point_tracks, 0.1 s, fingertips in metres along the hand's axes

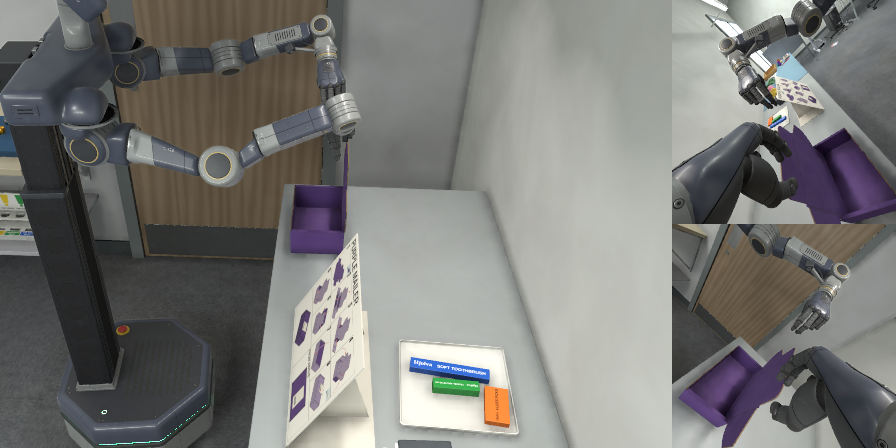R 0 -192 1655, 5 68 73, -10 -72 68, 30, tips 15 24 124, 23 69 126, 7 69 125, -10 40 66, -21 40 59. L -24 -331 1842, 8 89 46, -11 -45 89, 29, tips 15 -25 124, 24 -69 125, 7 -69 125, -10 -40 66, -22 -40 59. Base. Camera 2001, 4 -80 -60
0: (332.6, 112.3, 1.567)
1: (336.0, 155.7, 1.638)
2: (334.1, 143.4, 1.672)
3 thumb: (0.015, 0.024, 0.124)
4 index: (0.023, 0.069, 0.126)
5 middle: (0.007, 0.069, 0.125)
6 ring: (-0.010, 0.040, 0.066)
7 little: (-0.021, 0.040, 0.059)
10: (323.1, 67.9, 1.787)
11: (326.1, 106.7, 1.864)
12: (327.8, 111.6, 1.820)
13 thumb: (0.015, -0.025, 0.124)
14 index: (0.024, -0.069, 0.125)
15 middle: (0.007, -0.069, 0.125)
16 ring: (-0.010, -0.040, 0.066)
17 little: (-0.022, -0.040, 0.059)
base: (0.000, 0.000, 0.000)

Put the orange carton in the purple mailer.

0: (332.7, 112.5, 1.566)
1: (336.1, 156.0, 1.637)
2: (334.1, 143.5, 1.671)
6 ring: (-0.010, 0.040, 0.065)
7 little: (-0.022, 0.040, 0.058)
10: (323.2, 68.0, 1.786)
11: (326.1, 106.8, 1.863)
12: (327.8, 111.7, 1.820)
13 thumb: (0.015, -0.024, 0.124)
17 little: (-0.021, -0.040, 0.060)
base: (0.030, -0.047, 0.053)
